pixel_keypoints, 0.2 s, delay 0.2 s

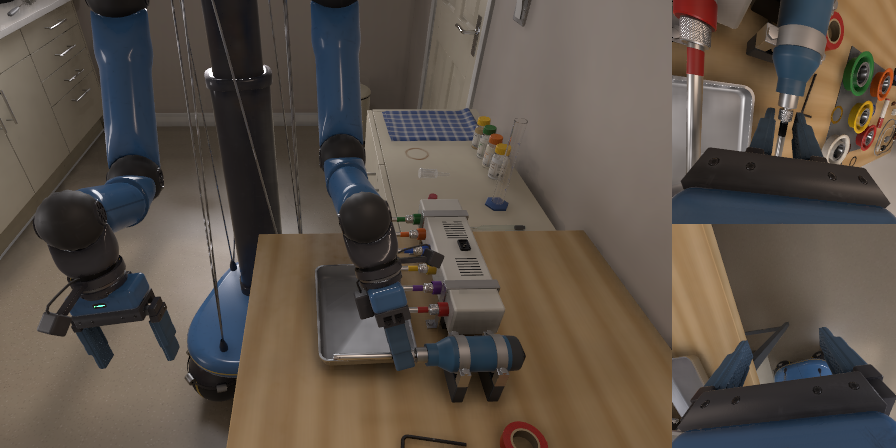R -293 189 662, 16 87 47, -99 14 9, 94. L 101 202 691, 27 95 17, 4 17 -99, 27. Camera 1520, 1 -78 -62

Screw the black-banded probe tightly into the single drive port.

R269591501339682500266695500 L542579556567694502561689502
